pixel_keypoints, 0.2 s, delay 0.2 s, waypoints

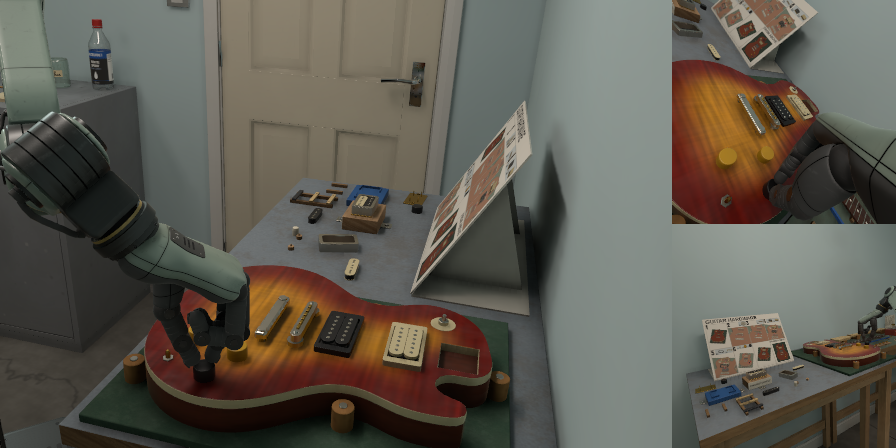R -148 142 677, -5 92 38, 96 -6 27, 0, tips 20 43 149, 22 66 151, 8 52 90, -14 48 80. Base. Camera 498, 5 -92 -39

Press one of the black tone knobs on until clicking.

R365547502359692502377689502t500505500i500497500m500500500r500500501 B500500500
